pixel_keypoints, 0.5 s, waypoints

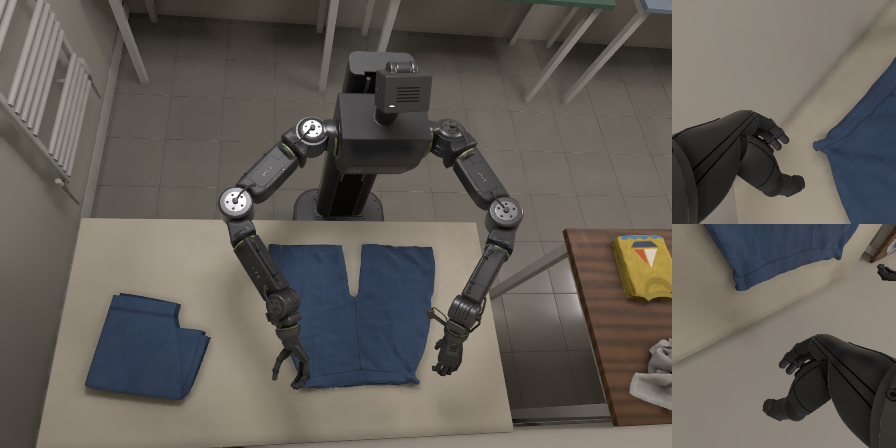R -132 405 1180, -40 89 -21, 82 45 35, 44, tips 13 11 104, 18 67 105, 3 67 105, -11 68 102, -23 70 92. L 289 383 1305, -12 40 91, 13 -90 42, 44, tips 12 -11 104, 18 -68 105, 3 -68 105, -10 -68 102, -23 -69 91. Base. Camera 1445, 12 -40 -91

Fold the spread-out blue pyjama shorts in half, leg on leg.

R473656494448685583471703562t500500500m500501500r500500500l500500500 L614688500599678502598716499t500500500i500500500m500500500r500500500l500500500 B500500500
